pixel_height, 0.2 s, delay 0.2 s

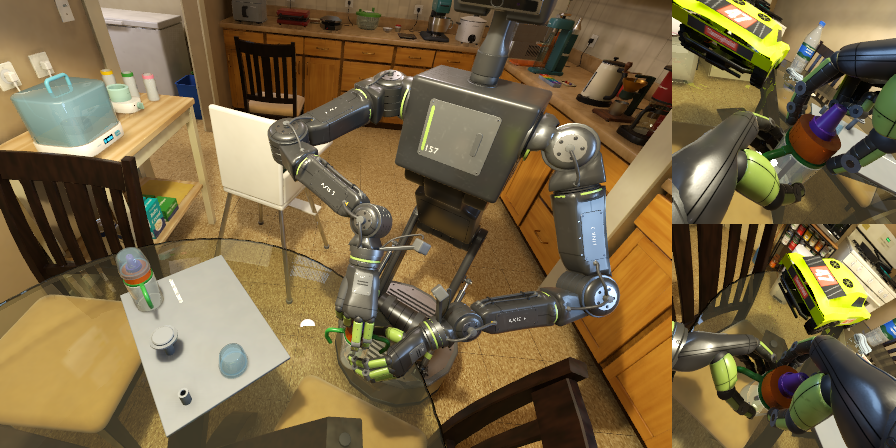R 97 575 369, 2 100 -1, -17 0 -98, 52, tips 11 13 124, 25 80 125, 7 82 126, -10 43 56, -22 42 51. L 101 635 364, -84 42 35, 39 0 92, 53, tips 16 -13 125, 22 -81 125, 5 -80 125, -12 -77 121, -28 -76 109. Base. Camera 693, 5 64 77, 100 -8 0

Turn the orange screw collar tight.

R361321140500500500537t504482500i499519500m499517499r500498507l501497505 L358345059500500500485t502473496i499515498m500508498r500503500l500500500 B500500500
